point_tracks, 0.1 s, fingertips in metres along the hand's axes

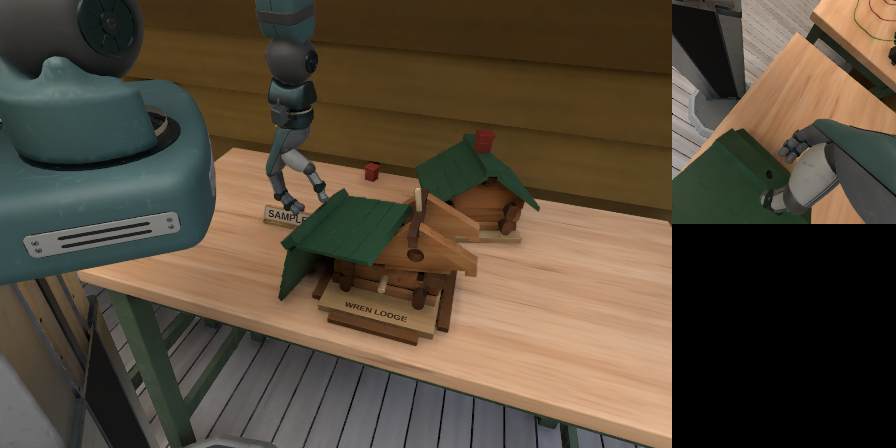R -49 -40 731, 51 83 23, -72 27 64, 51, tips 15 14 124, 21 80 125, 4 80 125. Base. Camera 1375, 2 -82 -57
0: (269.8, 141.1, 0.703)
1: (321.4, 194.1, 0.708)
2: (294.1, 206.3, 0.754)
3 thumb: (0.015, 0.014, 0.124)
4 index: (0.021, 0.080, 0.125)
5 middle: (0.004, 0.080, 0.125)
base: (0.000, 0.000, 0.000)

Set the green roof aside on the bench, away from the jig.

0: (273.7, 148.8, 0.706)
1: (325.1, 201.5, 0.710)
2: (297.5, 213.3, 0.757)
4 index: (0.021, 0.081, 0.125)
